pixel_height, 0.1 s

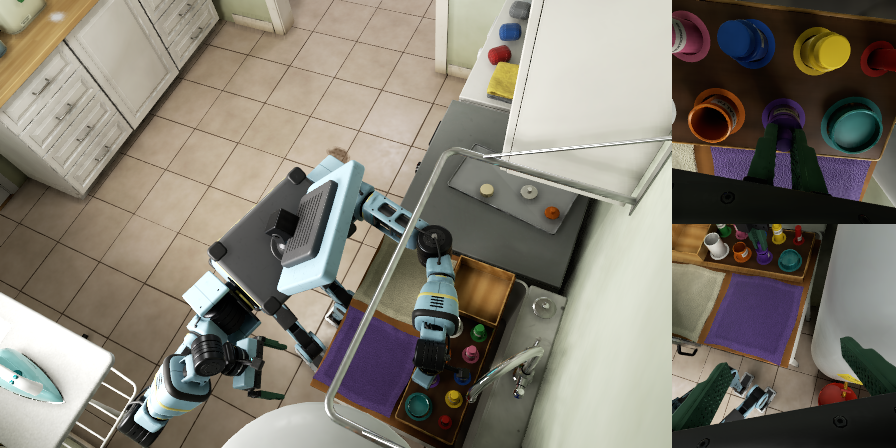R -344 1279 306, 58 82 0, 0 0 -100, 110. L 25 1494 333, 0 100 0, -55 0 -83, 15. Base. Camera 1596, -14 87 48, 99 16 0

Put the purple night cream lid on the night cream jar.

L429374097500500500495
